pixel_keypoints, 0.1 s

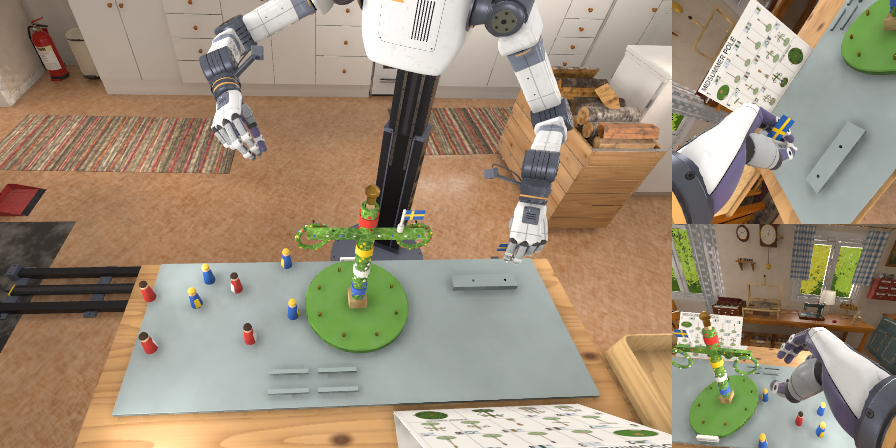R -170 -163 832, 51 81 29, -17 42 -89, 36, tips 15 21 125, 24 72 125, 7 72 126, -10 40 66, -21 39 59. L 431 74 943, 6 72 69, 32 -67 67, 5, tips 16 -36 125, 24 -56 125, 6 -57 126, -10 -42 58, -22 -41 53. Base. Camera 891, 4 -69 -72

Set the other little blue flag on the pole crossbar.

R389312500425383497418391503t500500500i500500500m500500500r500500500l500501499 L685480463671532464671540468t500492498i499502499m500505498r500499499l501500500 B500500500
